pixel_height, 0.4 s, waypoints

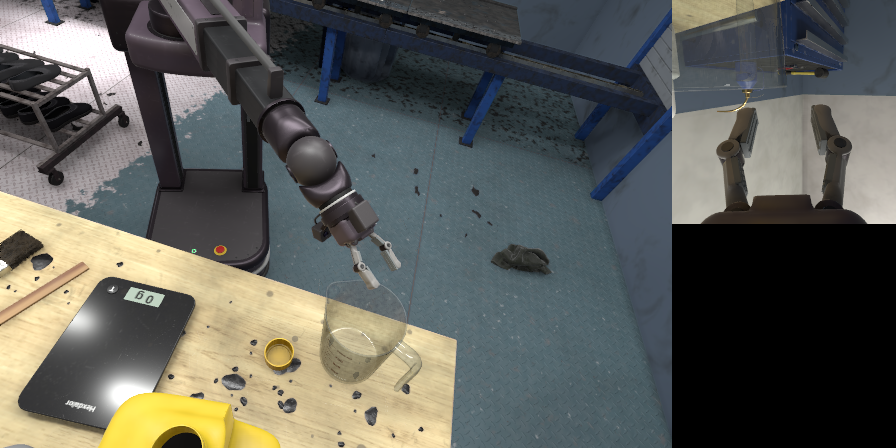R 141 460 310, 62 48 -62, 70 3 72, 40. Camera 629, 12 75 65, 99 -15 0

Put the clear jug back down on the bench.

R352240179496500496530
